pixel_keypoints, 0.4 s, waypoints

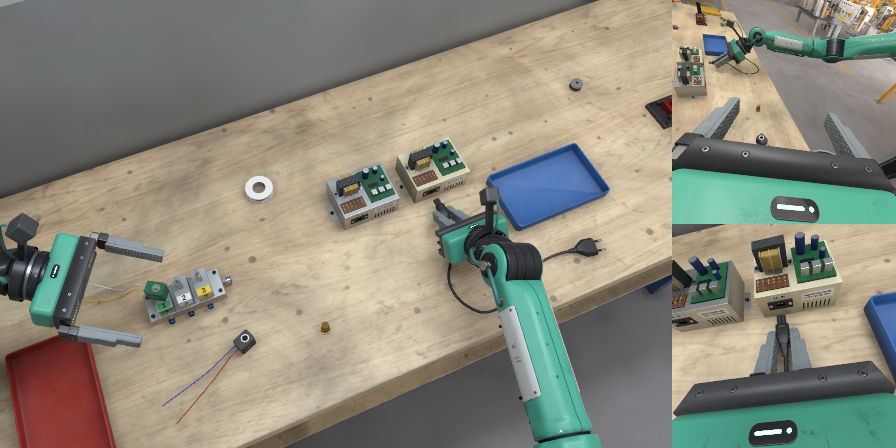R 198 -16 1079, -32 -38 87, 92 -35 19, 16. L -249 93 767, 95 22 23, -7 85 -53, 110. Camera 978, 1 -46 -89

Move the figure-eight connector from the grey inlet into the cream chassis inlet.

R639518504600483505610476502 L210578500296677500319540500
